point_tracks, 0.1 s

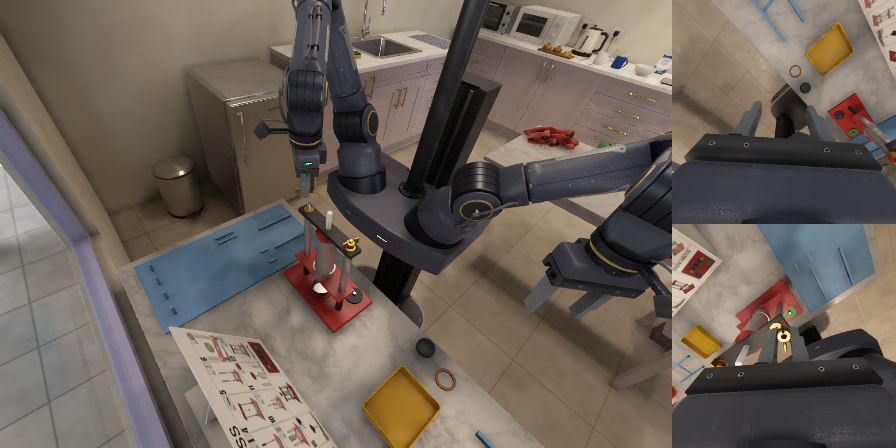R -76 -81 707, -9 71 69, -18 -70 69, 17. L 353 132 483, -9 71 70, -99 -15 2, 63. Base. Camera 762, 9 -71 -70
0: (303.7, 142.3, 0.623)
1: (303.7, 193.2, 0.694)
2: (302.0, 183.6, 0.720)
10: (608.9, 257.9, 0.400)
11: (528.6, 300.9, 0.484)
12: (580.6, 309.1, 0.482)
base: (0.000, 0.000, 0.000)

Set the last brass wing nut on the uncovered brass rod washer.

0: (304.5, 142.9, 0.623)
1: (304.2, 192.9, 0.695)
2: (302.8, 184.9, 0.717)
10: (608.9, 257.8, 0.400)
11: (528.7, 300.9, 0.484)
12: (580.7, 309.0, 0.482)
